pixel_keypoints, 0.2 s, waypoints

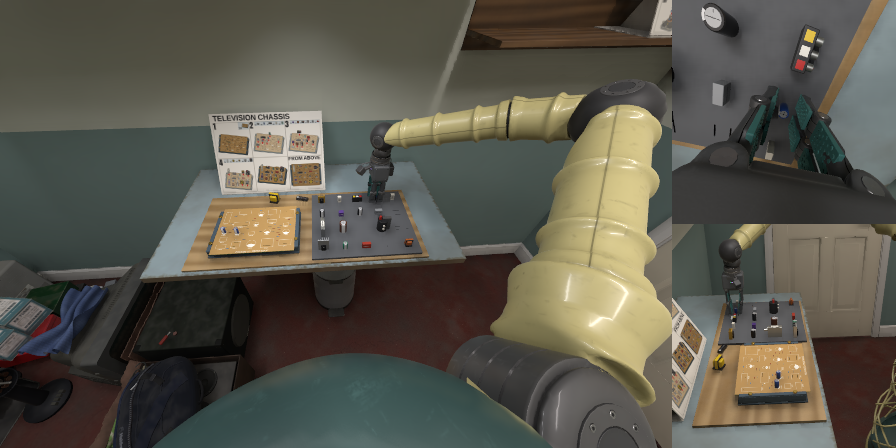R 149 -111 926, 0 70 72, -8 -71 70, 26. Camera 629, 0 -70 -72

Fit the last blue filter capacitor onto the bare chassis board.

R542415501538458511538453491
